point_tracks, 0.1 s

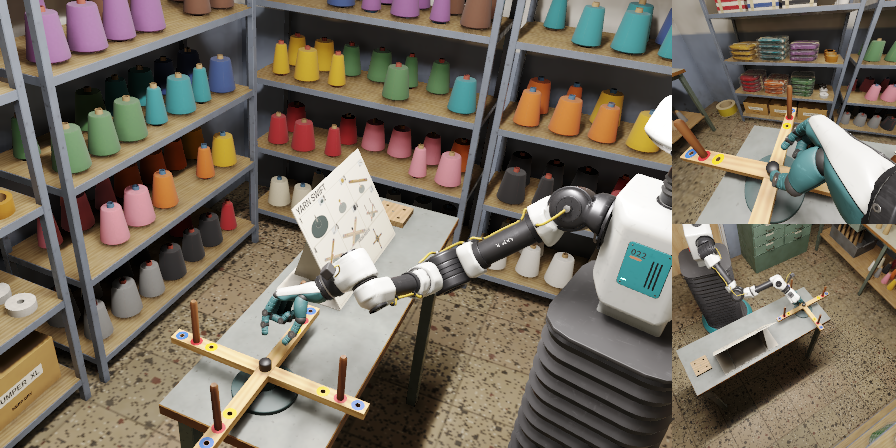R -128 234 1320, -39 92 -5, -87 -34 36, 22, tips 14 21 124, 15 72 126, 7 44 74, -10 40 66, -21 39 60. Base. Camera 1044, 6 -85 -52
0: (297.0, 280.8, 1.326)
1: (283.3, 337.0, 1.312)
2: (267.1, 329.0, 1.327)
3: (0.014, 0.021, 0.124)
4: (0.015, 0.072, 0.126)
5: (0.007, 0.044, 0.074)
6: (-0.010, 0.040, 0.066)
7: (-0.021, 0.039, 0.060)
base: (0.000, 0.000, 0.000)

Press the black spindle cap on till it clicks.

0: (304.4, 293.9, 1.331)
1: (287.8, 349.3, 1.314)
2: (271.8, 340.5, 1.329)
3: (0.015, 0.022, 0.125)
5: (0.007, 0.043, 0.074)
7: (-0.022, 0.040, 0.059)
